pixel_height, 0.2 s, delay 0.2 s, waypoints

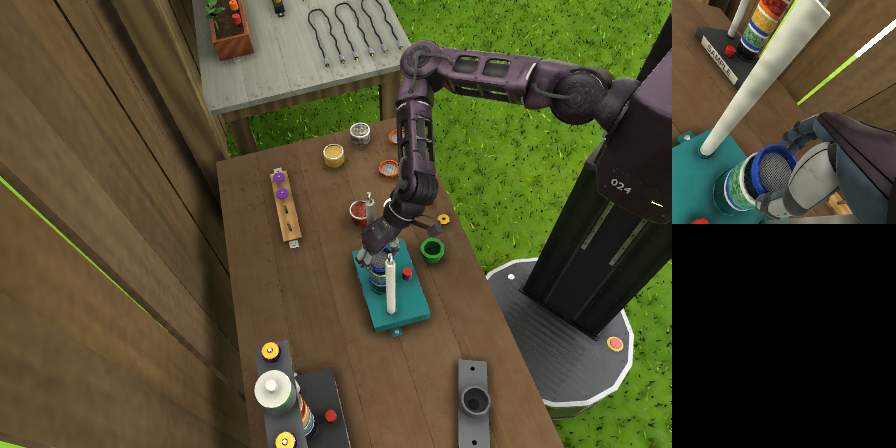R 0 946 522, 0 100 0, -89 0 -46, 51, tips 13 7 104, 20 70 106, 5 71 105, -9 34 48, -18 34 43. Base. Camera 1099, -9 83 55, 99 10 0

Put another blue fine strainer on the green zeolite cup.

R380261143496500502486t501512500i499494500m500493499r500500500l501499501
